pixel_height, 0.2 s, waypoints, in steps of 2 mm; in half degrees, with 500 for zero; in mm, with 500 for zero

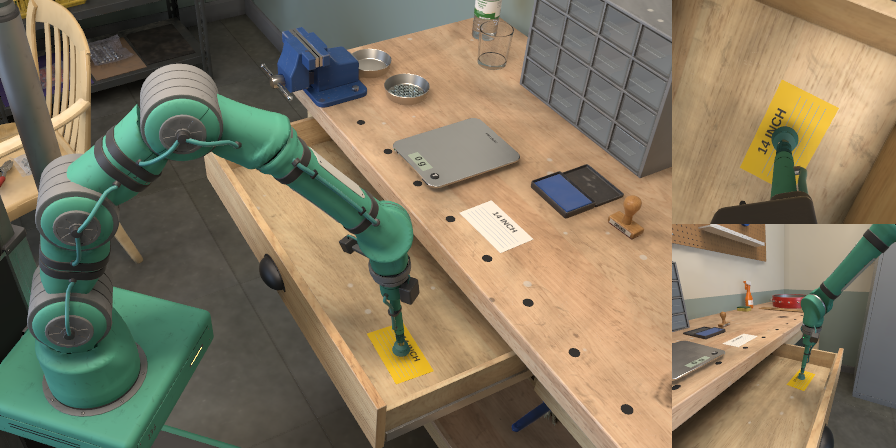R 119 1136 922, 14 99 3, -52 10 -85, 40. Camera 1865, 0 67 75, 100 0 0

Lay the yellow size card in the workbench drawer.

R401337380500500499500
